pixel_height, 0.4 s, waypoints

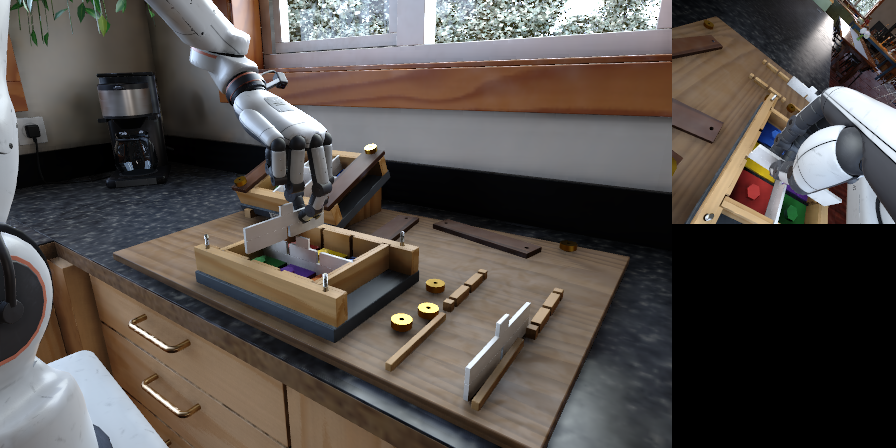R -57 212 694, 4 100 -4, 78 -6 -63, 0, tips 21 56 177, 33 77 178, 9 76 178, -14 60 80, -31 60 72. Base. Camera 334, -1 33 94, 100 3 0

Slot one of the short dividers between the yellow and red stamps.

R304212113499497498500t501519493i498491497m499490495r500500500l501500501 B500500500
